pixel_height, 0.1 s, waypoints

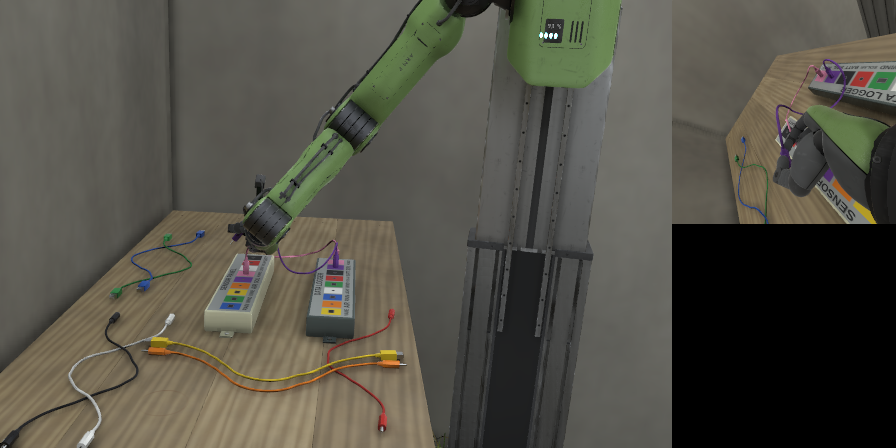R -186 408 1350, -75 27 60, 65 40 64, 2, tips 18 34 107, 18 57 109, 6 45 63, -10 43 56. Base. Camera 543, 1 27 96, 100 -4 0

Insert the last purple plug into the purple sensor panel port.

R238237126498498499498t502519490i505480485m500500500r500499501 B500500501
